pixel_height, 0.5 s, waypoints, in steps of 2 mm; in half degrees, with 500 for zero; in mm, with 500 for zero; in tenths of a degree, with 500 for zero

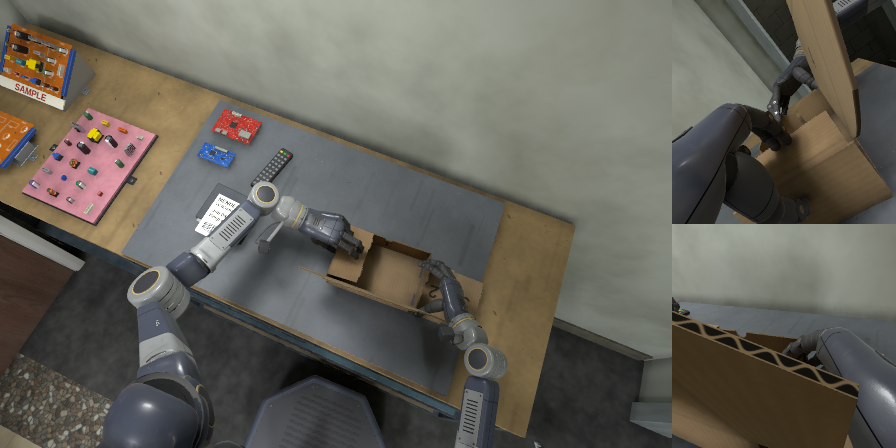R 202 1018 255, -62 69 38, 31 -23 92, 96, tips 15 -22 118, 21 99 126, 9 103 125, -15 105 120, -27 96 106. L 23 1001 338, 51 84 -19, -79 54 30, 59, tips 15 -8 124, 24 -81 126, 7 -83 126, -10 -40 66, -21 -39 60. Base. Camera 1949, 0 93 38, 100 0 0

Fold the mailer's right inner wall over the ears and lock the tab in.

R417285463497499501500t500502501i500500500m495498501r503492502l500500500 L343250471503500507477t500490500i499506500m500507499r500500498l500500498 B500500500
